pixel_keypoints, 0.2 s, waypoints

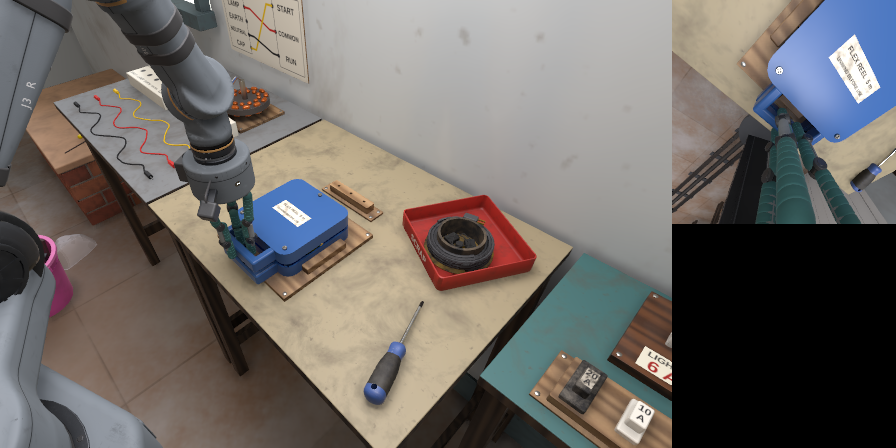R -175 40 743, 3 74 68, 73 -48 49, 25. Base. Camera 594, -4 -73 -68

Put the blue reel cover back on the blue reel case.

R391455500400535509409527492
